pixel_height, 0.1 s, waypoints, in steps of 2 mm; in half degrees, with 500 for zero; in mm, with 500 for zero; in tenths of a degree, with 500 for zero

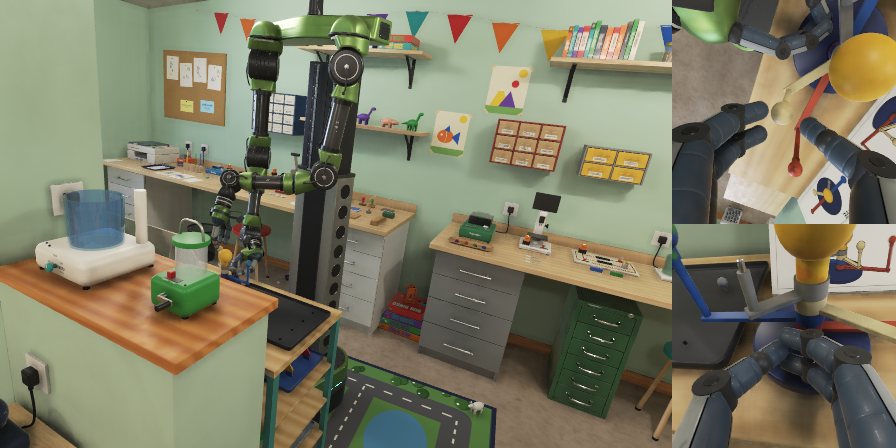R -306 649 1379, -30 37 -88, -94 0 33, 0, tips 0 -5 144, 12 4 146, -12 3 144. L -382 543 1411, -6 99 14, -19 13 -97, 27, tips 0 22 146, 12 -21 147, -12 -21 146. Base. Camera 1443, 3 29 96, 99 -11 0

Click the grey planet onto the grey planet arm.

R236273395501500500501t500502500i500500500m500503502 L221237467499488500501t500500500i500499500m500500500 B500499500
